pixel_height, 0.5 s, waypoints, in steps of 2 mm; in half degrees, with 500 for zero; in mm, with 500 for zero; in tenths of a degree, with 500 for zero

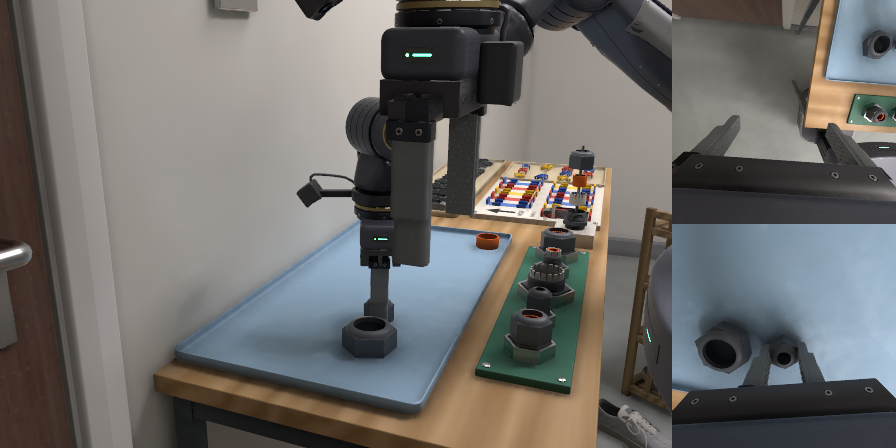R 52 320 722, -1 100 0, 6 0 100, 32. L 68 114 400, 0 100 0, 41 0 91, 110. Base. Camera 1164, 0 28 96, 100 1 0

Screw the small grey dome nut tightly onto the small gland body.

R385275441500494500490 L438217525 B500500500
